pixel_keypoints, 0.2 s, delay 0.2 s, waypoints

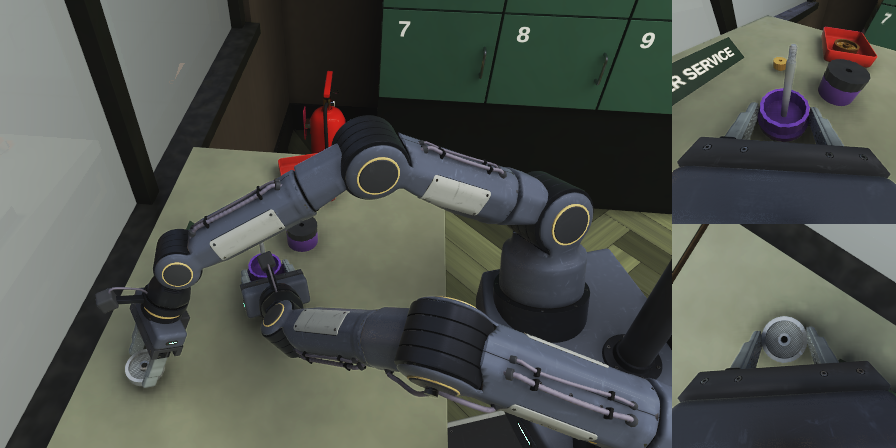R -315 228 934, -39 80 46, -52 -61 61, 60. L -132 90 1080, -28 -32 91, 95 -23 21, 68. Base. Camera 845, -1 -70 -71

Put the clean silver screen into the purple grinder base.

R330564474318672478305625473 L442613502450564502410579503 B500500500
